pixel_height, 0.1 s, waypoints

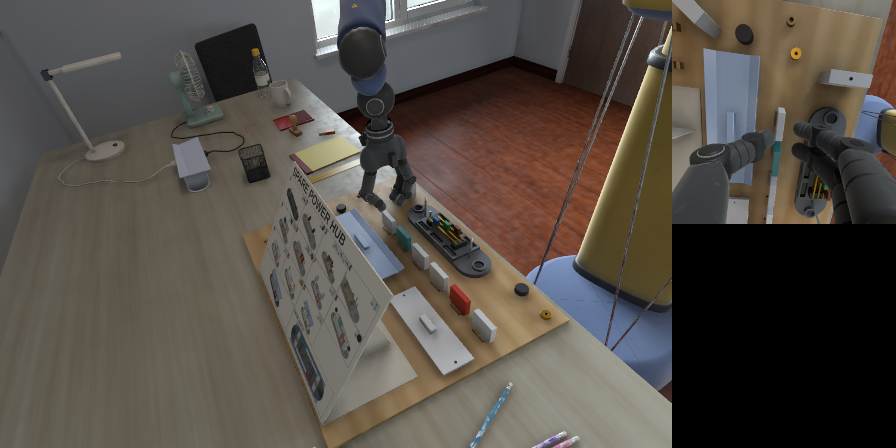R 52 599 768, 6 100 1, 89 -6 46, 22, tips 0 -23 177, 15 21 178, -15 21 178. Camera 707, -9 65 76, 99 13 0

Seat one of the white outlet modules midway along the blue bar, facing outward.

R387203096503505500499t500500500i500500500m500500500
